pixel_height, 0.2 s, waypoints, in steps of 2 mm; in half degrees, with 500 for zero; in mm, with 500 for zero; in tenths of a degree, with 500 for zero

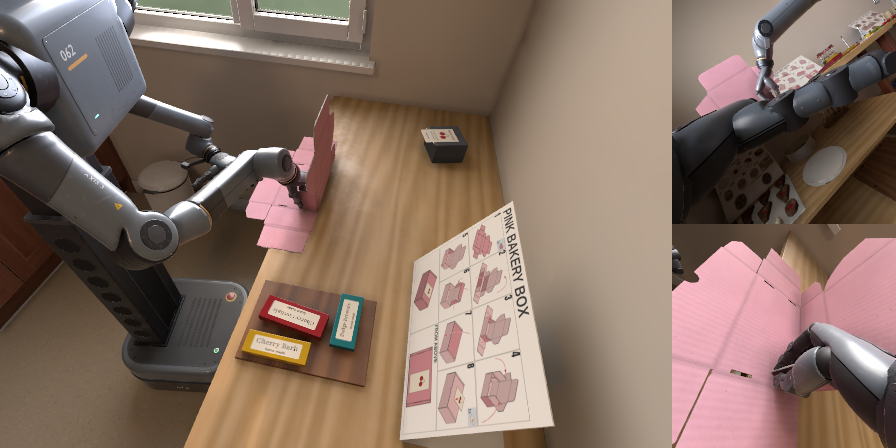R -75 736 756, 10 99 -13, 49 6 87, 0, tips 16 35 124, 24 49 122, 6 50 124, -13 52 121. L -300 816 898, 53 76 -38, -62 65 44, 86, tips 124 -4 34, 29 -105 124, 6 -107 124, -18 -107 121. Base. Camera 1605, 3 74 67, 100 -3 0

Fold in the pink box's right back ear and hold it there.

R302206425499500501500t502515496i500499500m500497499r500500500 L240187394500500501500t500500500i500499500m500500500r500500500
